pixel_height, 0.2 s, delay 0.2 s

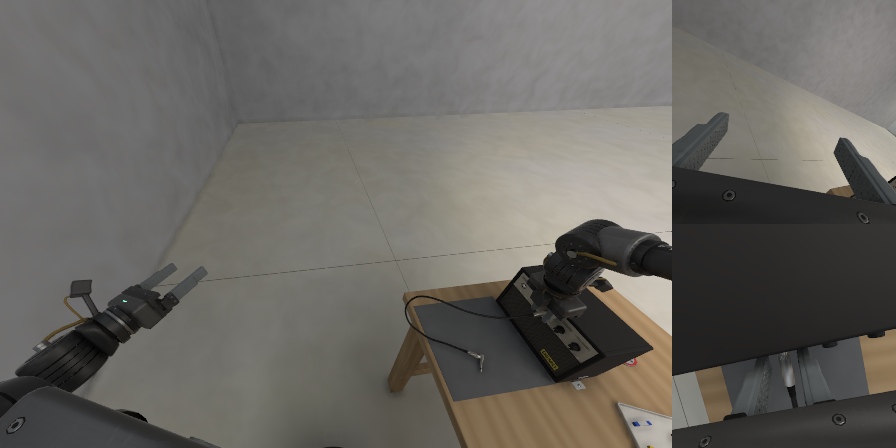R 572 607 335, 25 97 3, 13 0 -99, 28. L -337 416 326, 40 7 91, 87 -34 -36, 110. Base. Camera 764, 0 65 76, 100 0 0

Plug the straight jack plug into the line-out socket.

R544304199501500494500 L183270348
